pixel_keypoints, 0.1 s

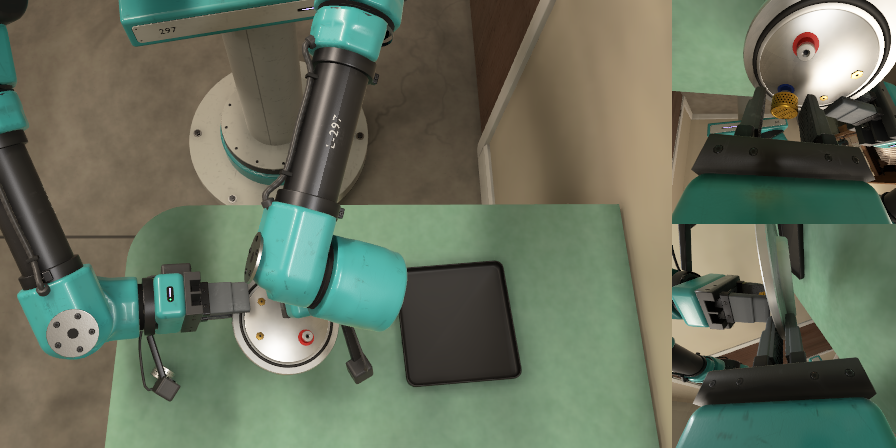R -124 96 817, 95 -4 32, -28 37 89, 8. L -40 82 813, -33 12 94, -92 17 -35, 42. Camera 1769, -1 -35 -94

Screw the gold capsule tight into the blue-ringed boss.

R304622500403608503401614495 L507580506448617496485574503
